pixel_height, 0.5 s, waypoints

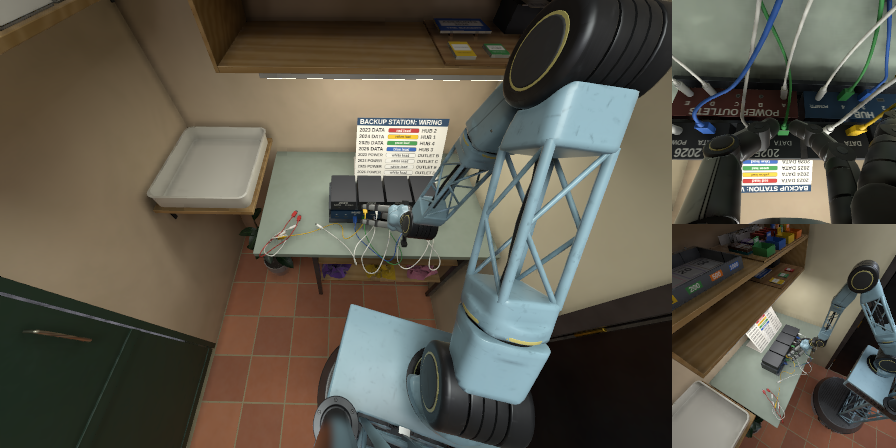R 237 788 570, -4 73 68, -100 -4 -1, 12, tips 0 -18 176, 30 125 157, 0 17 178, -30 124 157. Base. Camera 899, 0 83 55, 100 0 0

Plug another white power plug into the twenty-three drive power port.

R392214111500500500510t500495500i500500499m500504500r500500500 B500500500
